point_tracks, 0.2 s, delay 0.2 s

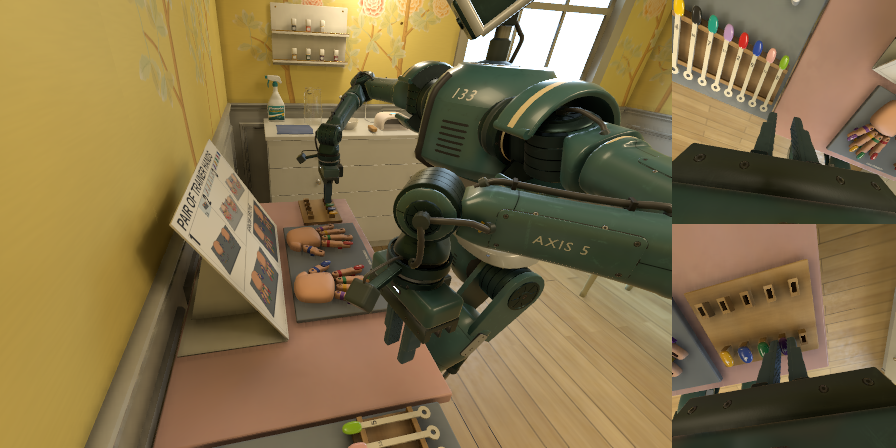R -28 -86 1047, -4 86 51, -21 -50 84, 11. L 84 159 421, -5 86 51, -43 -48 77, 21. Base. Camera 488, 4 -86 -50
0: (327.6, 162.3, 0.986)
1: (327.4, 199.1, 1.034)
2: (325.7, 195.1, 1.060)
10: (413.9, 272.3, 0.360)
11: (389.7, 331.6, 0.437)
12: (407.7, 355.2, 0.405)
base: (0.000, 0.000, 0.000)

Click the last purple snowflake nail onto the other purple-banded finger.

0: (327.6, 158.6, 0.977)
1: (327.1, 195.2, 1.030)
2: (326.0, 192.6, 1.046)
10: (413.8, 272.3, 0.360)
11: (389.6, 331.6, 0.437)
12: (407.6, 355.3, 0.405)
